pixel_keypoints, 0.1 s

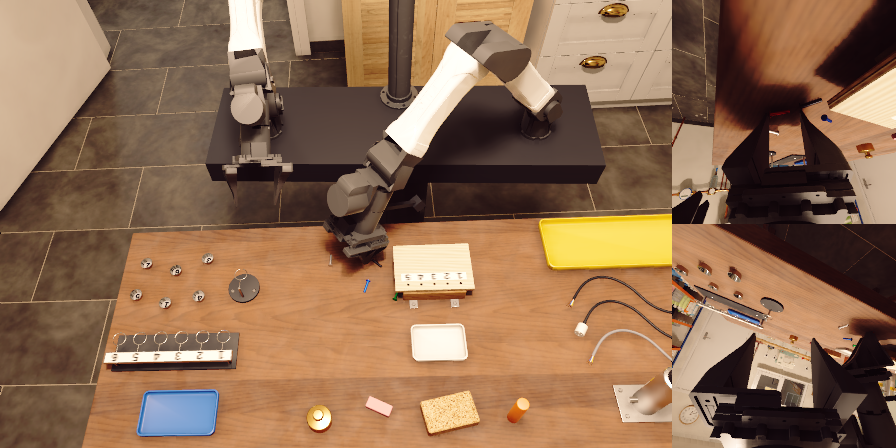R -163 -47 1127, 3 99 10, 97 -5 25, 75. L 52 59 1148, -32 73 61, 55 66 -51, 42. Camera 1008, -7 -55 -83

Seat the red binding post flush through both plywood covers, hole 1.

R417375500 L546477500532555502517527499
